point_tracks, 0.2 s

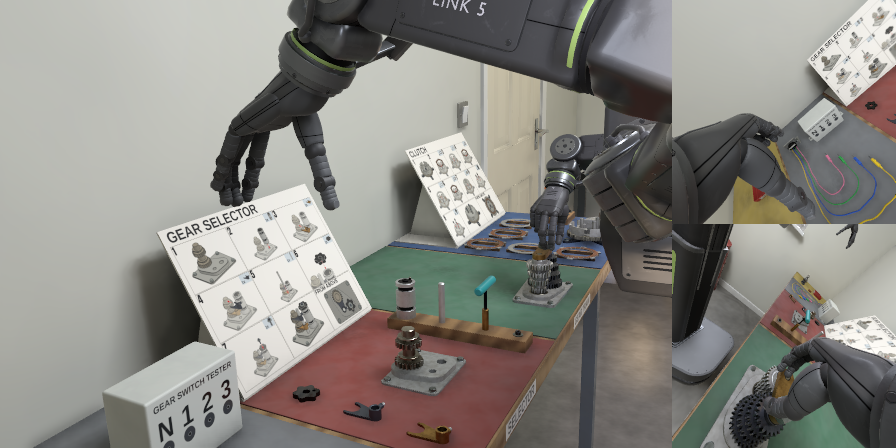R 460 39 1372, 3 98 21, -64 18 -75, 36, tips 14 16 104, 20 64 105, 5 65 106, -8 34 55, -18 33 50. L -47 -26 600, 6 97 24, 85 8 -52, 81, tips 13 10 103, 18 -89 104, 3 -90 105, -11 -90 102, -24 -88 86. Base. Camera 514, -6 -97 -24
0: (555.0, 185.1, 1.347)
1: (557.6, 238.6, 1.393)
2: (547.2, 243.9, 1.351)
3: (0.014, 0.016, 0.104)
4: (0.020, 0.064, 0.105)
5: (0.005, 0.065, 0.106)
6: (-0.008, 0.034, 0.055)
7: (-0.018, 0.033, 0.050)
10: (273.0, 61.2, 0.570)
11: (329.6, 198.2, 0.573)
12: (241.6, 191.9, 0.626)
13: (0.013, 0.010, 0.103)
14: (0.018, -0.089, 0.104)
15: (0.003, -0.090, 0.105)
16: (-0.011, -0.090, 0.102)
17: (-0.024, -0.088, 0.086)
base: (0.000, 0.000, 0.000)

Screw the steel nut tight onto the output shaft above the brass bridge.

0: (546.6, 183.6, 1.369)
1: (550.7, 235.4, 1.418)
2: (540.1, 241.7, 1.376)
3: (0.012, 0.014, 0.105)
4: (0.020, 0.065, 0.105)
7: (-0.017, 0.033, 0.050)
10: (273.4, 60.8, 0.572)
11: (329.9, 197.4, 0.575)
12: (242.0, 191.2, 0.627)
